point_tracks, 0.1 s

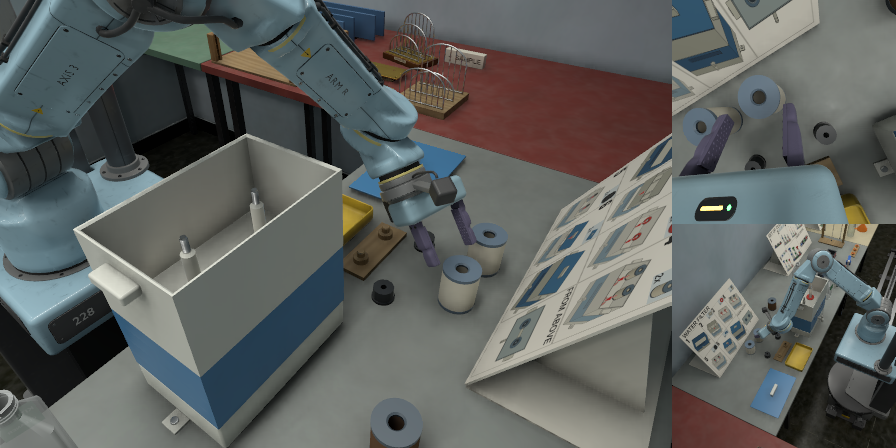R 131 42 631, 39 92 8, -80 39 -45, 61. Camera 516, -2 -78 -63
0: (398.8, 171.6, 0.621)
1: (454.0, 242.3, 0.649)
2: (410.8, 267.7, 0.612)

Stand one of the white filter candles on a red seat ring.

0: (404.3, 185.6, 0.621)
1: (459.4, 255.3, 0.650)
2: (416.2, 281.9, 0.613)
